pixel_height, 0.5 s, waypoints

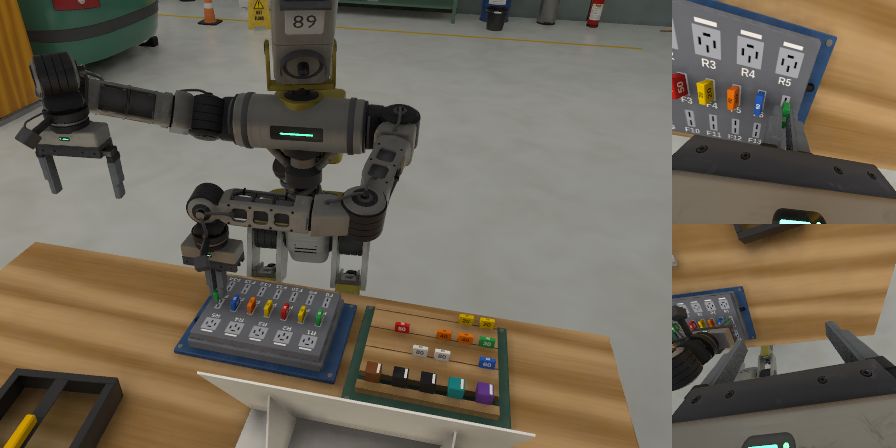R -442 475 835, 0 100 0, -99 0 12, 110. L -233 715 838, 0 100 0, -97 0 23, 8. Base. Camera 790, 1 55 84, 100 -1 0

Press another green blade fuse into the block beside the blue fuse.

L217292070500500500492 B500500500
